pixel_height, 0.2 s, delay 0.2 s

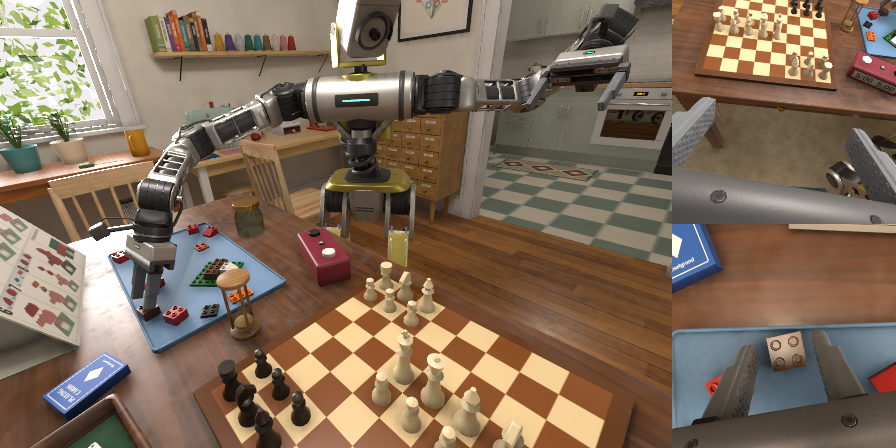R -412 378 493, -25 91 -34, -80 0 60, 46. L 438 76 637, -62 61 -49, -59 4 81, 110. Base. Camera 428, -3 43 90, 100 6 0

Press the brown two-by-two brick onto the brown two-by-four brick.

R146303032500499500500 B500500500
